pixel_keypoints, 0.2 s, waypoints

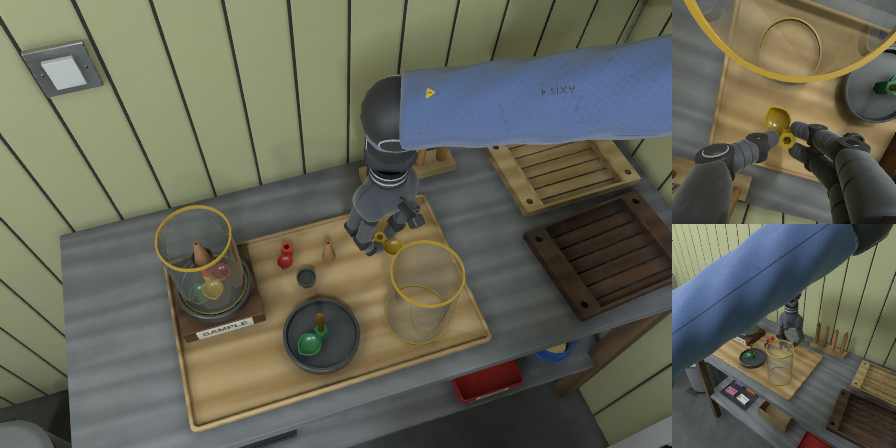R 82 18 1015, 2 52 85, -86 44 -26, 12, tips 0 -18 176, 15 17 178, -15 17 178. Base. Camera 982, -1 -53 -85

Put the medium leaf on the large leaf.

R522472456526529457515533463t500506498i500495498m500495498 B500500500
